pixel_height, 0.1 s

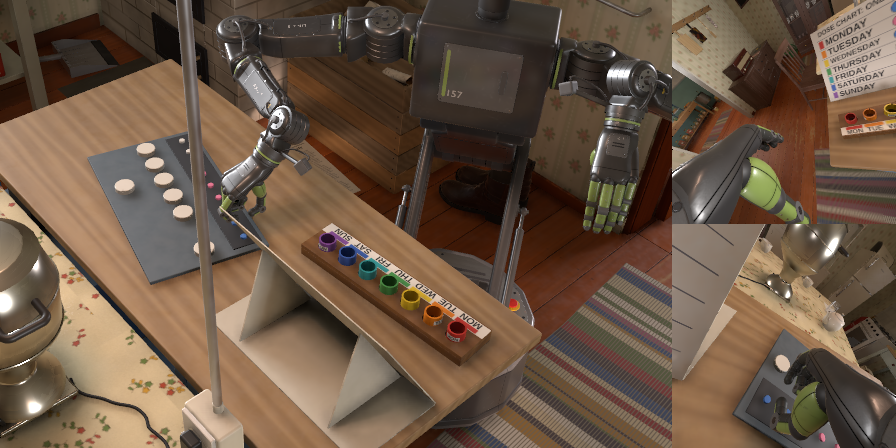R -143 1197 1342, -3 100 -1, -87 -3 -49, 10, tips 18 30 107, 18 66 108, 6 43 75, -10 41 66, -22 39 60. L 493 977 1163, 0 100 0, 26 0 96, 96, tips 15 12 123, 21 -106 124, 4 -106 125, -13 -107 122, -28 -104 102. Base. Camera 1262, 3 67 74, 100 -4 0

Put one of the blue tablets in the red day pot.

R241223050500503501499t500499498i501493497m500500498r500500499l501500499 L592202285500500500500 B500500500
